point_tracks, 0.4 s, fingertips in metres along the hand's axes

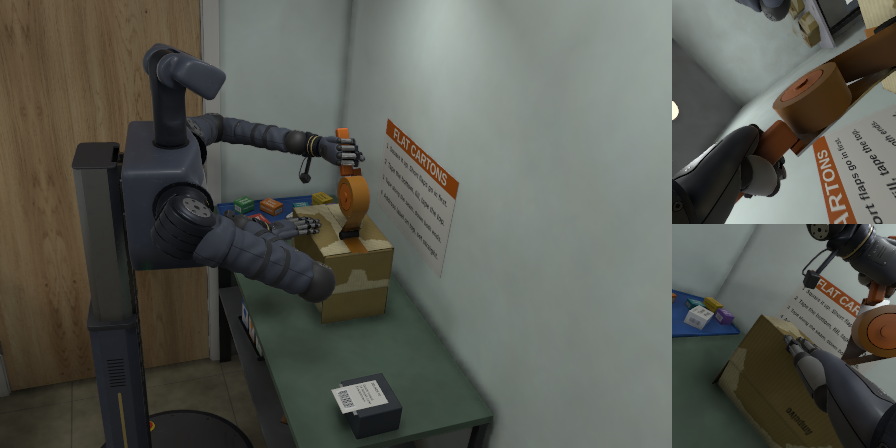R -134 68 1822, 25 66 71, 71 -62 33, 31, tips 55 104 74, 27 145 95, 4 155 100, -17 147 95, -40 123 85. L 85 -182 1742, 100 3 5, -3 -31 95, 0, tips 15 -60 105, 20 -40 78, 4 -34 76, -7 -27 73, -18 -28 73. Base. Camera 1153, 8 -86 -50
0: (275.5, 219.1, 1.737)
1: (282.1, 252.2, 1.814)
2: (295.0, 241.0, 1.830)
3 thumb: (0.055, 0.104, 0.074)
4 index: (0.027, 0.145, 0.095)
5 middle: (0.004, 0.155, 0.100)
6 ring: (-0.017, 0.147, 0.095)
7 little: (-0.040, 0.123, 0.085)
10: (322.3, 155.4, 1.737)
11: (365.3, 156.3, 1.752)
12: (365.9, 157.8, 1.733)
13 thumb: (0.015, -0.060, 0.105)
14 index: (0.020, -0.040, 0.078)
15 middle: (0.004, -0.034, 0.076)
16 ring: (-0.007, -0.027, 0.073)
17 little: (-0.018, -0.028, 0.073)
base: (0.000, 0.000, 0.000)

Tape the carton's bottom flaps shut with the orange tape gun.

0: (276.9, 220.3, 1.742)
1: (284.1, 252.3, 1.820)
2: (293.3, 244.7, 1.832)
3 thumb: (0.057, 0.104, 0.074)
4 index: (0.026, 0.142, 0.099)
5 middle: (0.008, 0.146, 0.109)
6 ring: (-0.017, 0.142, 0.101)
7 little: (-0.041, 0.123, 0.086)
10: (313.1, 146.6, 1.807)
11: (354.6, 147.2, 1.822)
12: (355.0, 148.3, 1.803)
13 thumb: (0.013, -0.080, 0.086)
14 index: (0.020, -0.037, 0.071)
15 middle: (0.005, -0.032, 0.071)
16 ring: (-0.006, -0.028, 0.069)
17 little: (-0.016, -0.027, 0.070)
